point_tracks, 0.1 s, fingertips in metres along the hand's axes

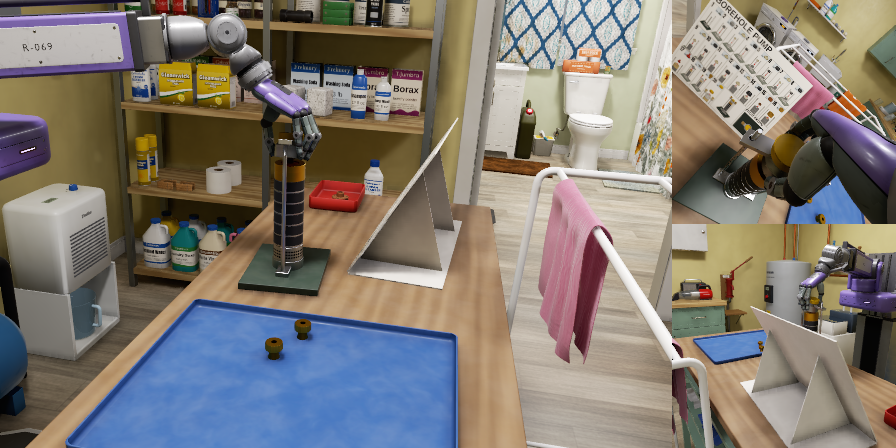R -85 -138 1110, -4 93 37, 99 8 -11, 49, tips 15 15 122, 22 78 123, 4 79 124, -13 71 119, -28 73 108. Base. Camera 503, 5 -94 -34
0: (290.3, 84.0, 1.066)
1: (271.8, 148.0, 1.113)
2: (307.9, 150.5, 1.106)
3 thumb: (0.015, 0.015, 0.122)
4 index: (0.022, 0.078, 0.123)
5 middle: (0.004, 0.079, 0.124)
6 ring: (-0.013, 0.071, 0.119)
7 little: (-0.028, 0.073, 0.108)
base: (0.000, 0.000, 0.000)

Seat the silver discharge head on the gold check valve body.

0: (290.0, 80.9, 1.058)
1: (275.9, 144.7, 1.111)
2: (304.2, 146.7, 1.105)
3 thumb: (0.018, 0.048, 0.111)
4 index: (0.020, 0.059, 0.120)
5 middle: (0.004, 0.064, 0.119)
6 ring: (-0.013, 0.068, 0.119)
